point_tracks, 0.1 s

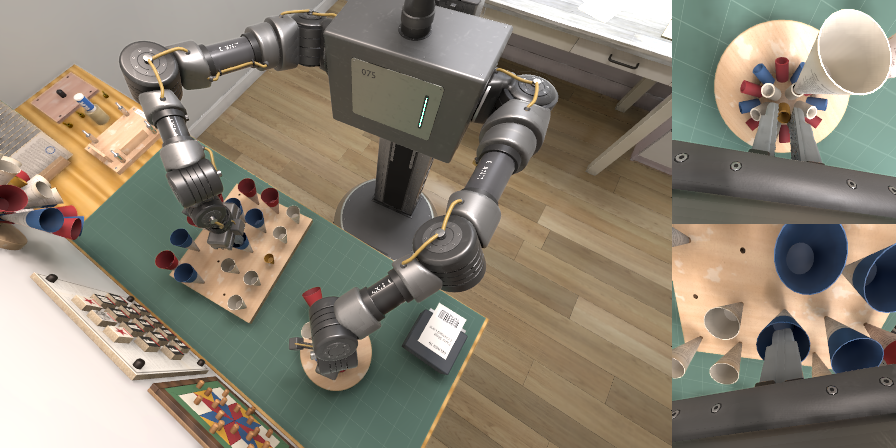R -271 43 868, 7 40 92, 9 -92 39, 0. L -5 314 781, -2 36 93, 37 -86 35, 15. Base. Camera 925, -7 -40 -91
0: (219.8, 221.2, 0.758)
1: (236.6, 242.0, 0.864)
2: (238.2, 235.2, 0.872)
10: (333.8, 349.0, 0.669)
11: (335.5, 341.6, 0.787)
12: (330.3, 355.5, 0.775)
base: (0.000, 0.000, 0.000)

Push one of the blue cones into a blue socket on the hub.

0: (221.9, 223.0, 0.768)
1: (237.8, 245.3, 0.872)
2: (240.3, 234.6, 0.884)
10: (333.9, 348.1, 0.668)
11: (334.1, 342.3, 0.785)
12: (331.5, 354.7, 0.774)
